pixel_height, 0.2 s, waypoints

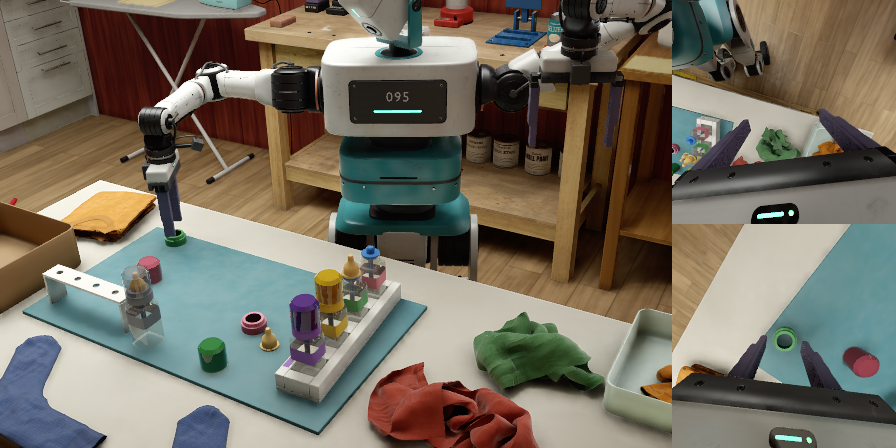R -427 859 1614, 0 100 0, -3 0 -100, 64. L 416 586 1372, 0 100 0, 99 0 -12, 128. Base. Camera 916, -2 48 88, 100 5 0

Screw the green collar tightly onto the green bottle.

R174230039 B500500500
